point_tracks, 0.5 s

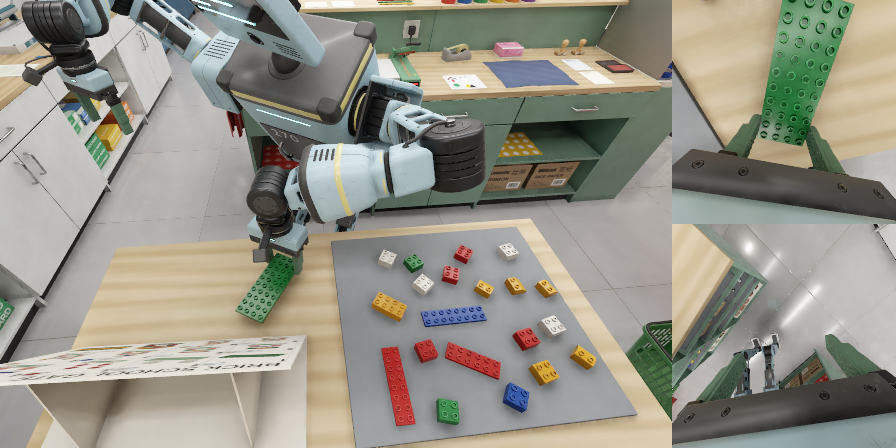R -536 -242 772, 0 68 73, -87 -36 33, 110. L -116 86 722, -1 68 73, -91 -30 28, 62. Base. Camera 625, 0 -68 -73
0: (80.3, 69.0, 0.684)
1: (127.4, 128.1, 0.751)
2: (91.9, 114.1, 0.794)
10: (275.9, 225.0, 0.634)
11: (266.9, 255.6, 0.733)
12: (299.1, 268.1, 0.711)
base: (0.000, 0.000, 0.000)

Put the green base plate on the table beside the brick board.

0: (80.4, 69.1, 0.685)
1: (127.4, 128.2, 0.751)
2: (91.9, 114.2, 0.794)
10: (299.7, 218.3, 0.654)
11: (287.8, 254.2, 0.743)
12: (319.5, 255.6, 0.741)
